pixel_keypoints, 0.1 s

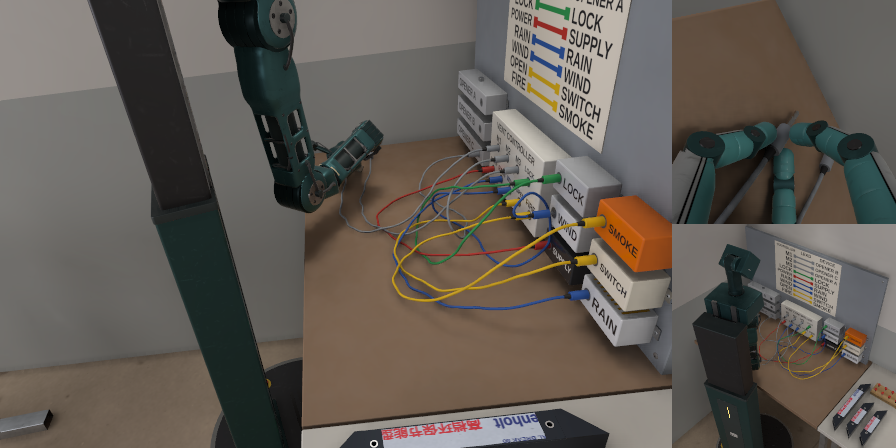R 25 -179 1407, 2 -3 100, 80 -59 -4, 15, tips 0 -16 153, 13 7 153, -14 8 153. Base. Camera 605, -11 -85 -52

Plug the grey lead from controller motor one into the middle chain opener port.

R507402500505411500510406501t500504497i494497496m506496496 B500500500
